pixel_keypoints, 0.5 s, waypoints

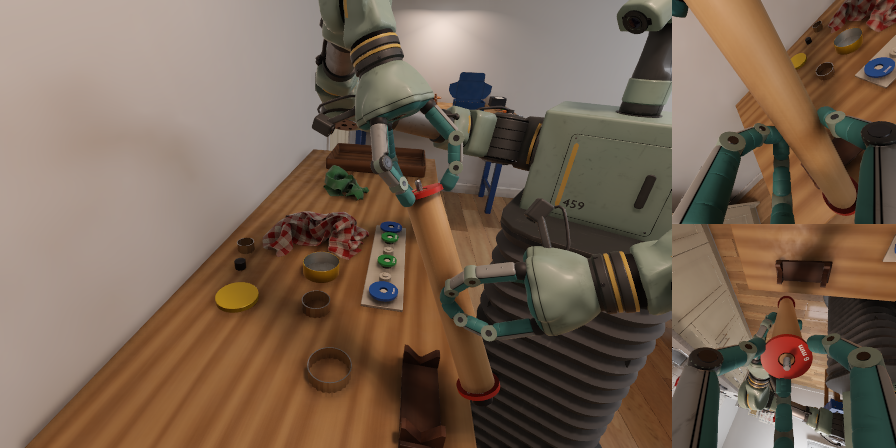R 103 -45 445, 34 93 13, 66 -33 68, 49, tips 0 -30 147, 31 18 146, -28 16 146. L 145 94 449, -80 22 56, 49 -30 82, 26, tips 0 47 146, 5 -6 143, -5 -6 143. Base. Camera 513, 3 -89 -46

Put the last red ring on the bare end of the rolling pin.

R551304500565457493597434506t500495500i504503500m496503500 L724592499618599495611621503t500471492i477517479m523517479 B500500500
